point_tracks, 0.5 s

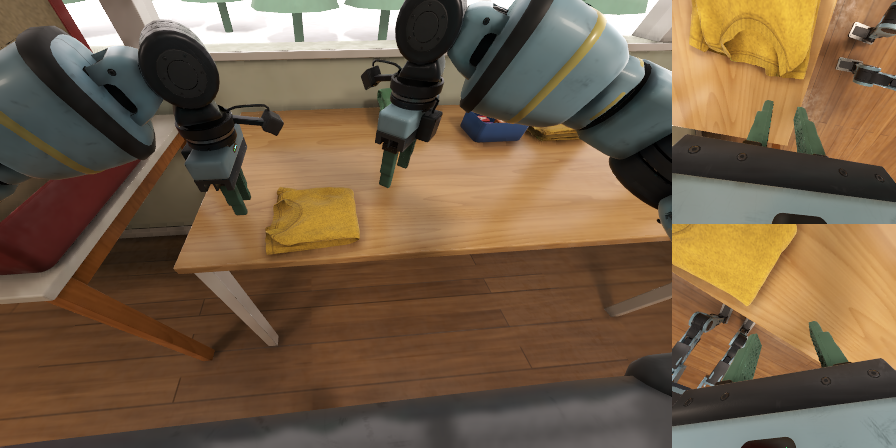R 111 -101 419, 0 64 77, 60 -62 52, 62. L -171 -41 406, 0 64 77, 8 77 -64, 28. Base. Head -5 50. Camera 418, 0 -64 -77
0: (410.7, 101.2, 0.327)
1: (383.5, 180.4, 0.398)
2: (403.7, 158.9, 0.440)
10: (212.9, 138.8, 0.314)
11: (238.3, 209.8, 0.391)
12: (243.3, 191.3, 0.421)
base: (0.000, 0.000, 0.000)
head: (-0.089, 0.874)

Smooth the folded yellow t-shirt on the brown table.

0: (411.7, 100.7, 0.326)
1: (384.8, 180.0, 0.397)
2: (403.9, 159.3, 0.438)
10: (213.3, 138.4, 0.314)
11: (238.5, 209.5, 0.391)
12: (243.4, 191.1, 0.422)
